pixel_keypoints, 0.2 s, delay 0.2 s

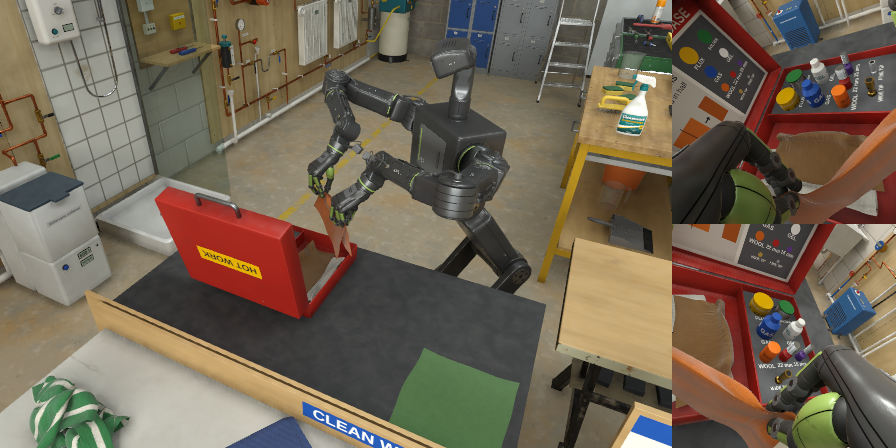R -45 -102 1585, 2 86 52, -89 25 -38, 0, tips 14 35 125, 23 50 126, 6 51 125, -10 43 56, -22 42 51. L 21 -6 1439, -4 79 62, 97 -11 20, 0, tips 14 -37 123, 23 -49 125, 6 -51 123, -10 -43 56, -22 -42 51. Base. Camera 996, 1 -83 -56

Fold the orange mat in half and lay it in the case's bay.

R484402500487451499484452501t503523491i498490496m499491495r500500500l500500500 L508446501509495501503496501t503485495i497511496m500504498r500500500l501501500 B500500500
